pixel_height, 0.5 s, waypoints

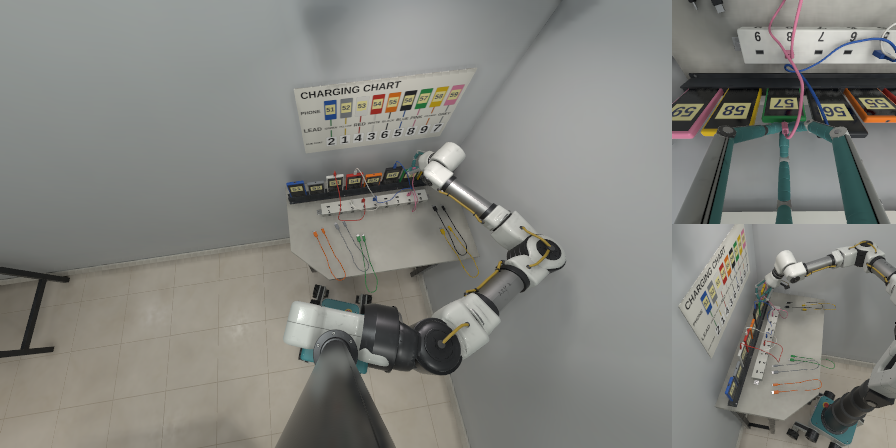R 332 925 623, -8 87 48, -92 -25 30, 4, tips 0 -9 199, 10 7 200, -4 2 197. Base. Camera 1080, 0 93 36, 100 1 0

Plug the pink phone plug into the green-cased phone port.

R414166168495500499496t500507498i491494496m505497498 B500500500
